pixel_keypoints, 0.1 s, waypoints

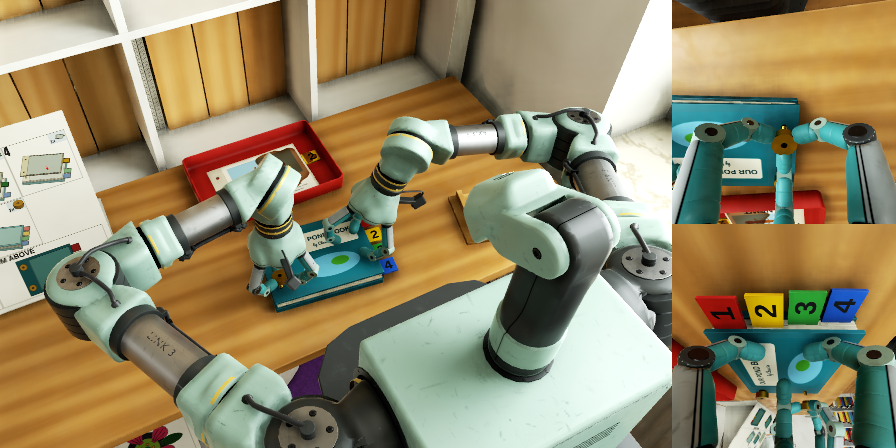R 25 35 1180, -39 67 63, -14 63 -76, 45, tips 0 -31 133, 27 15 133, -26 15 133. L -95 96 1114, 0 63 77, -64 60 -49, 20, tips 0 18 131, 16 -9 131, -16 -9 131. Base. Camera 977, 0 -63 -78

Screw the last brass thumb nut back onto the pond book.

R541461503516512504510549500t500499501i504500502m500500500 L439524509439594512449580505t500492495i490506493m511505493 B500500500
